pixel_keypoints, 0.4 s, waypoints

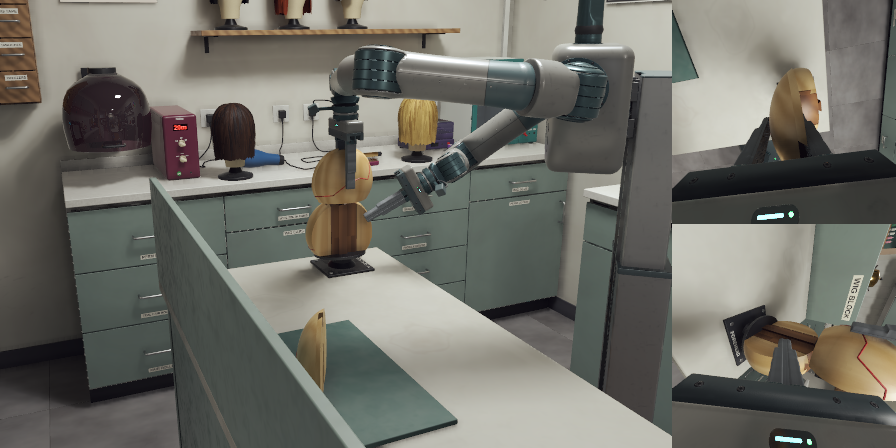R 90 -21 1787, -86 51 4, -50 -81 -30, 0. L 26 -111 1729, 1 96 28, -37 -26 89, 49. Base. Camera 635, -1 -96 -28

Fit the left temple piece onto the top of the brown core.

R569453500 L508374501505438499513445505 B500500500
